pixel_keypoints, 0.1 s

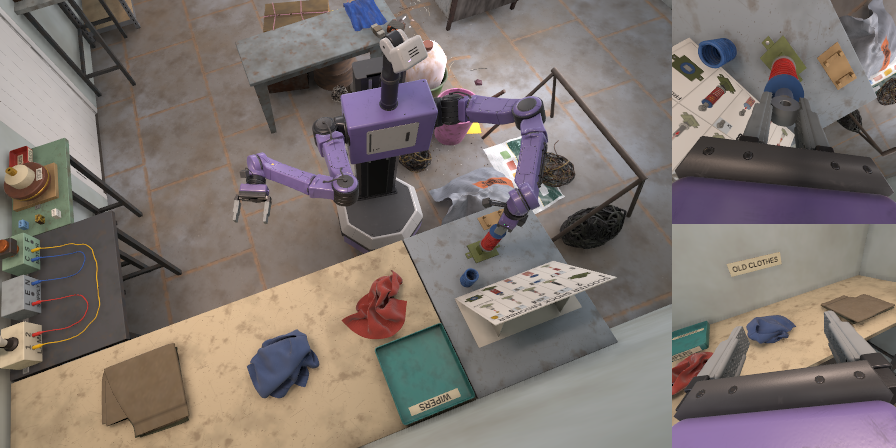R -295 -17 1316, -7 95 -31, -100 -5 7, 94. L 573 10 1318, 8 40 91, 51 -80 31, 31. Base. Camera 1488, -8 -41 -91

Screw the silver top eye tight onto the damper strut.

R419444500 L675480500667492502659515498 B500500500
